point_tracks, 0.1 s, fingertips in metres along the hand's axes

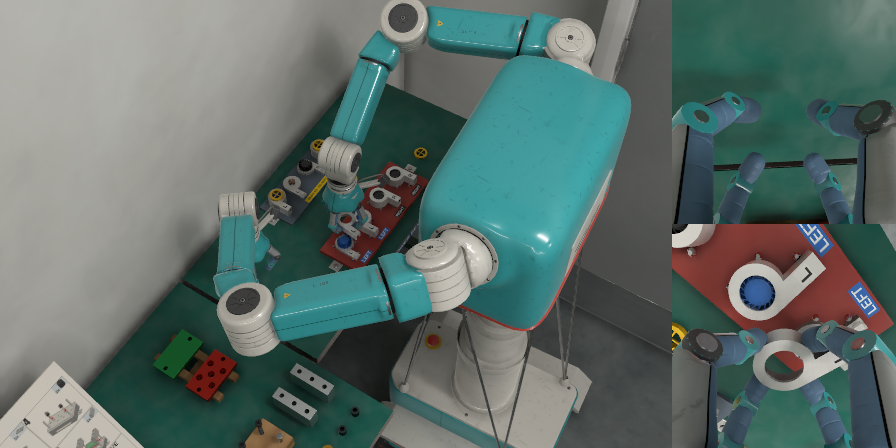R 21 -11 1875, 6 57 82, -53 72 -45, 35, tips 0 -24 123, 25 0 123, 0 24 122, -23 0 122. L -172 92 1822, 6 55 83, 99 -14 2, 46, tips 0 30 123, 30 0 123, 0 -30 123, -30 0 123. Base. Camera 2415, -6 -56 -83
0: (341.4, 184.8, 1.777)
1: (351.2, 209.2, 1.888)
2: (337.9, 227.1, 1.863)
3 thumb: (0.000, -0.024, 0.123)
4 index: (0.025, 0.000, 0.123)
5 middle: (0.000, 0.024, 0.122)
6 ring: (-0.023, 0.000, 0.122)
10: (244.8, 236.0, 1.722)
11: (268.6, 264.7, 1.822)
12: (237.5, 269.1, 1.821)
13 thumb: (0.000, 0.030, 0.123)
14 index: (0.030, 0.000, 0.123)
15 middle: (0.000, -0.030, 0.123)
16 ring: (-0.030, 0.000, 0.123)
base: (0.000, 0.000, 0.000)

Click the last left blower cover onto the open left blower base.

0: (339.8, 194.6, 1.762)
1: (346.8, 220.4, 1.871)
2: (338.7, 234.4, 1.852)
3 thumb: (0.000, -0.001, 0.111)
4 index: (-0.007, 0.000, 0.104)
5 middle: (0.000, -0.006, 0.105)
6 ring: (0.006, 0.000, 0.106)
10: (245.0, 235.6, 1.722)
11: (268.8, 264.4, 1.822)
12: (237.6, 268.7, 1.821)
15 middle: (0.000, -0.029, 0.123)
